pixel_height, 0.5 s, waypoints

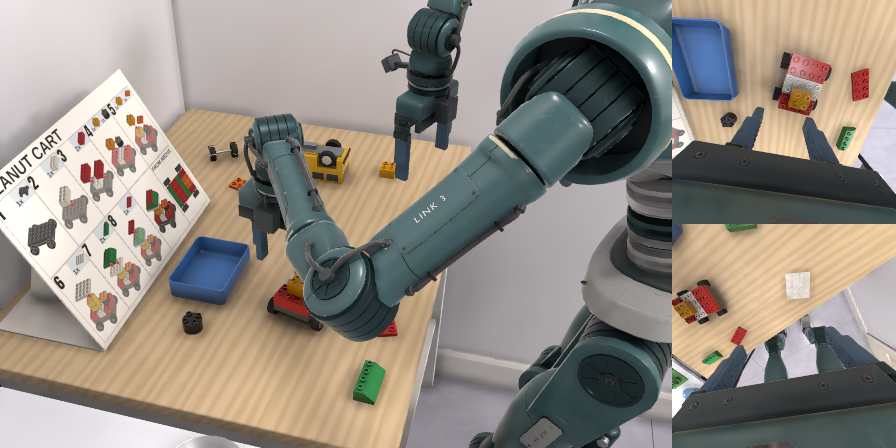R 144 626 1039, 0 100 0, 61 0 79, 110. L -79 718 893, 0 100 0, 90 1 -44, 55. Base. Camera 840, 0 59 81, 100 -1 0

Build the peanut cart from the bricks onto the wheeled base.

R421156214 L191289079499472500500
